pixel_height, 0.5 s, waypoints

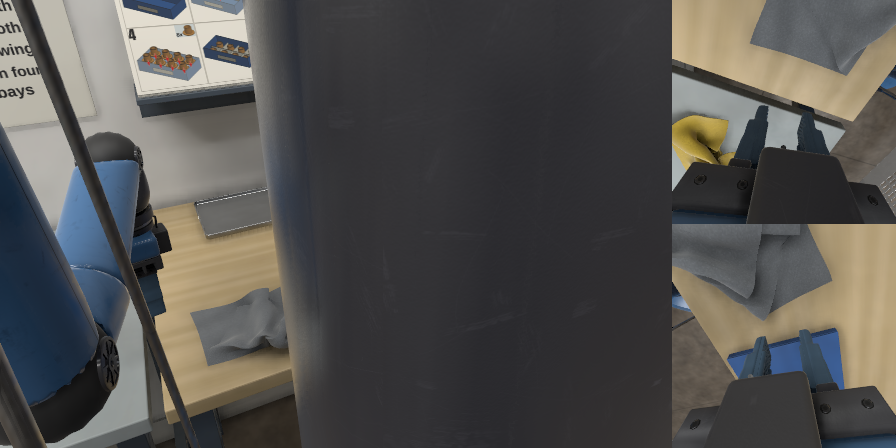R -42 409 662, 0 100 0, -30 0 95, 34. L -303 408 550, 0 100 0, 55 0 -83, 35. Base. Camera 500, -2 47 88, 100 5 0

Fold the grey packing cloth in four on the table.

R295267050500458500500 L195297050500535499500 B500500500
